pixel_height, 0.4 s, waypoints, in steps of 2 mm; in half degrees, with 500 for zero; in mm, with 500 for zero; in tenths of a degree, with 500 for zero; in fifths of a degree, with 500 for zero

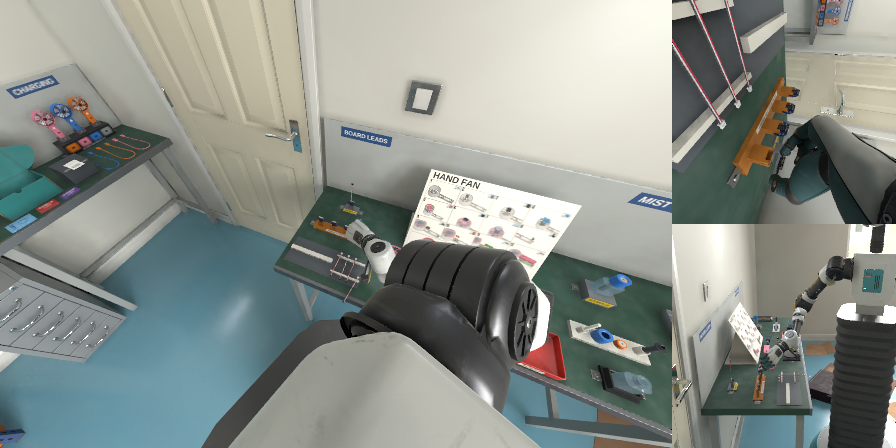R 95 680 495, 34 60 72, -89 -4 45, 16, tips 15 25 124, 15 69 125, 6 43 69, -10 41 62, -21 40 56. Base. Head -48 52. Camera 1540, 0 79 61, 100 0 0

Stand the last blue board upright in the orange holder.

R360229433468501505485t500503500i500497499m500500500r500499501l500500500 B500501500
